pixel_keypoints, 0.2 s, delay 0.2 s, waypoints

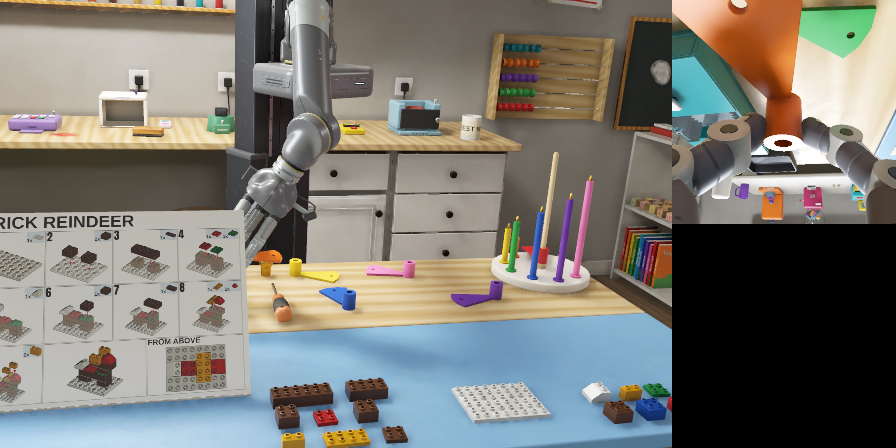R -205 39 1430, -58 77 24, -2 28 -96, 20, tips 0 -23 175, 30 98 175, 0 20 177, -30 102 173. Base. Camera 1311, 5 -96 -29

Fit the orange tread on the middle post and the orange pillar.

R484430517451496507451502517t500517493i500497501m500473488r500497501 B500500500
